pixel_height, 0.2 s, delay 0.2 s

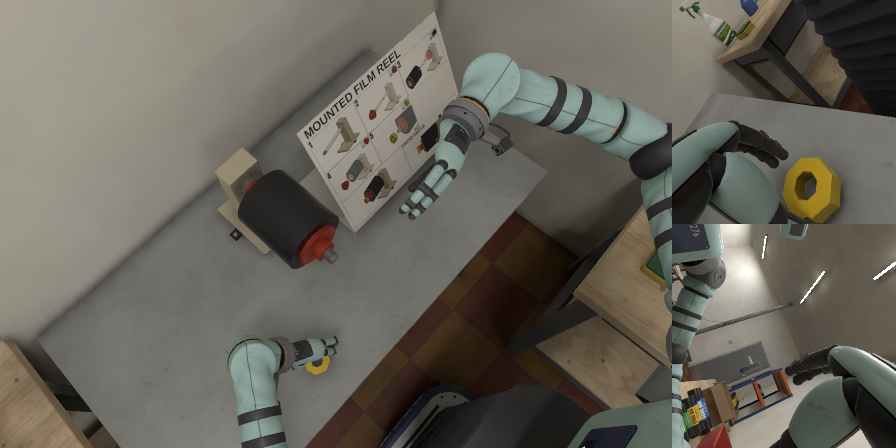R 80 606 296, -65 60 -47, -14 -70 -70, 81, tips 13 -13 102, 18 91 103, 3 92 104. L -88 1011 136, -1 100 0, -91 -1 -41, 66, tips 13 -1 105, 18 -79 106, 3 -81 105. Base. Camera 1053, -4 92 39, 100 4 0

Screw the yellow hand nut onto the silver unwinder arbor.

R411197447t500501500i500501500m500500500 L316359034500500500501t499502500i500500500m500501500 B500500500
